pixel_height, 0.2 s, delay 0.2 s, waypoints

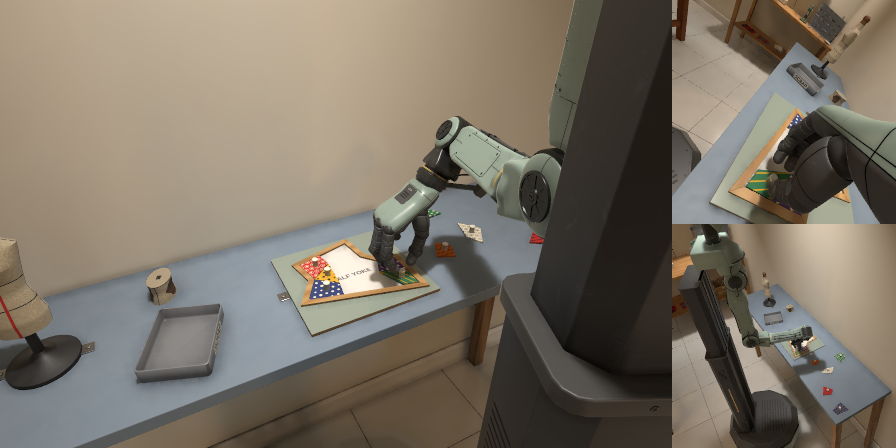R 109 498 685, 0 100 0, -94 0 -33, 22, tips 19 35 148, 31 76 150, 8 76 149, -13 48 79. Base. Camera 552, -2 51 86, 100 5 0

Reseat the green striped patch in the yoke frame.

R401263044500500500501t500500500i500499500r500500500 B500500500
